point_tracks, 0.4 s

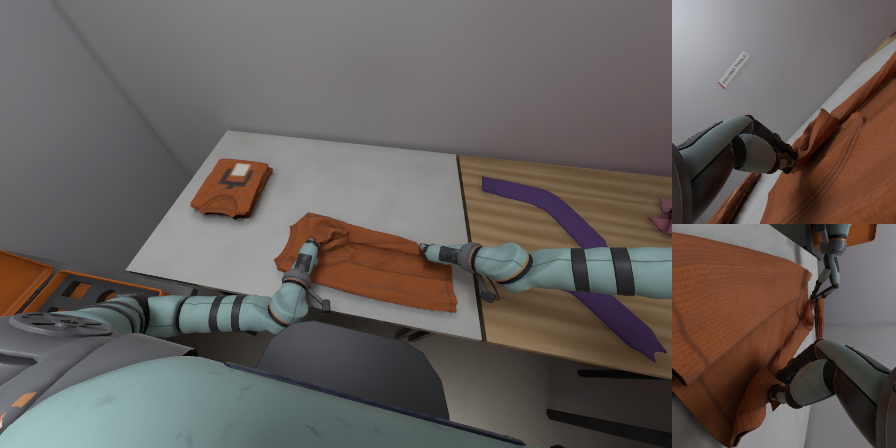R 253 73 606, 13 -3 99, -98 -16 12, 0, tips 12 29 105, 18 41 105, 3 42 106. L -53 66 615, 14 -12 98, -13 98 13, 0, tips 12 -41 104, 19 -44 106, 4 -36 104. Base. Head 12 52. Camera 1388, -2 -54 -84
0: (444.3, 258.2, 0.487)
1: (432.3, 250.4, 0.605)
2: (424.6, 249.2, 0.607)
3: (0.012, 0.029, 0.105)
4: (0.018, 0.041, 0.105)
5: (0.003, 0.042, 0.106)
10: (303.7, 258.9, 0.497)
11: (315.2, 250.5, 0.617)
12: (316.1, 243.4, 0.614)
13: (0.012, -0.041, 0.104)
14: (0.019, -0.044, 0.106)
15: (0.004, -0.036, 0.104)
base: (0.000, 0.000, 0.000)
head: (0.210, 0.907)

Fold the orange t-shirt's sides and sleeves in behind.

0: (445.6, 257.1, 0.488)
1: (433.3, 249.6, 0.606)
2: (425.7, 248.3, 0.609)
3: (0.017, 0.062, 0.089)
4: (0.015, 0.021, 0.095)
5: (0.004, 0.030, 0.099)
10: (303.4, 263.5, 0.493)
11: (315.2, 253.5, 0.612)
12: (316.1, 246.4, 0.609)
13: (0.017, -0.067, 0.089)
14: (0.016, -0.022, 0.095)
15: (0.005, -0.029, 0.099)
head: (0.213, 0.904)
